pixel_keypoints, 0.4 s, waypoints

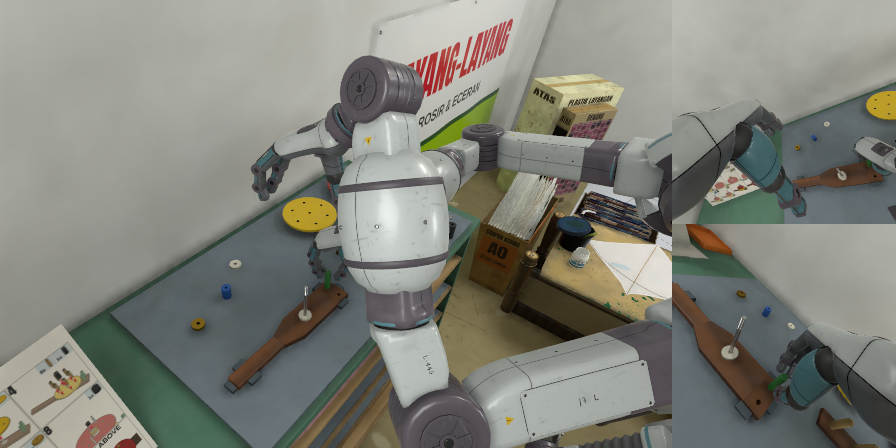R -16 122 1085, -11 76 64, -95 -28 16, 23, tips 21 36 153, 33 80 154, 9 80 155. L -54 -44 736, -7 78 63, 92 30 -27, 119, tips 21 14 152, 30 -130 154, 6 -130 154. Base. Camera 1677, 7 -78 -63

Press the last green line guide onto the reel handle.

R500506489502562490488556489t500499500i500500500m500501500 L470367500t500500500 B500500500
